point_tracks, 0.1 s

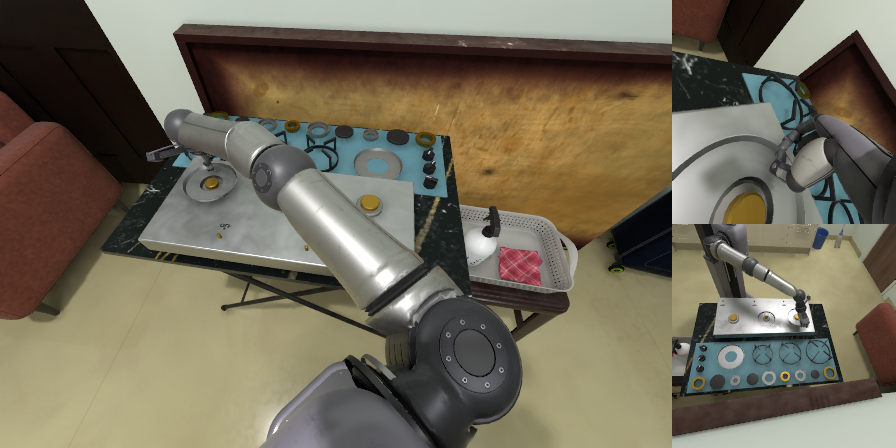R -332 -153 708, -1 59 80, -27 -78 57, 0, tips 15 34 90, 16 44 92, 5 37 53, -8 36 47. Base. Head -40 55. Camera 1294, 0 -57 -82
0: (191.7, 125.8, 0.612)
1: (210.9, 168.2, 0.702)
2: (210.9, 163.3, 0.714)
3: (0.015, 0.034, 0.090)
4: (0.016, 0.044, 0.092)
5: (0.005, 0.037, 0.053)
6: (-0.008, 0.036, 0.047)
base: (0.000, 0.000, 0.000)
head: (-0.698, 0.960)

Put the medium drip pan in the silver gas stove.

0: (193.6, 129.5, 0.620)
1: (212.3, 170.9, 0.711)
2: (212.3, 166.1, 0.722)
3: (0.017, 0.051, 0.077)
4: (0.020, 0.027, 0.078)
base: (0.000, 0.000, -0.001)
head: (-0.696, 0.960)
